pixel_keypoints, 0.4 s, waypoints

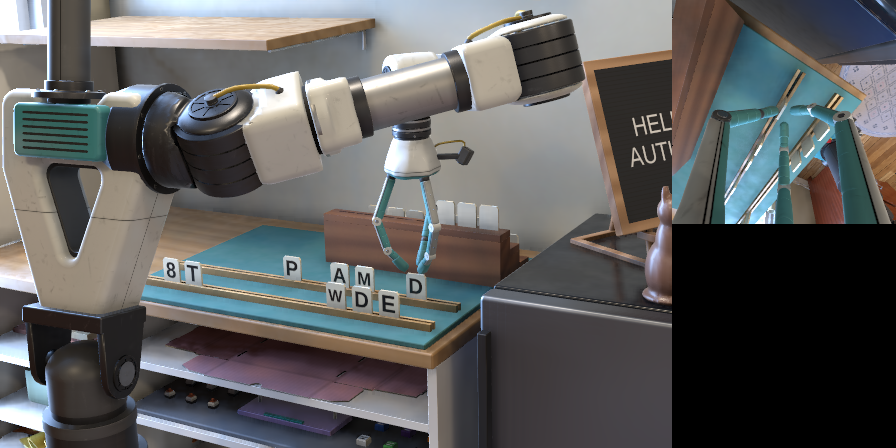R 125 62 1760, 5 96 27, -52 26 -82, 21, tips 0 -16 199, 15 9 200, -15 8 200. Base. Camera 615, -5 -96 -27

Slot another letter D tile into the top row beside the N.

R575460503582566501571575504t500502500i497498500m502498500 B500500500
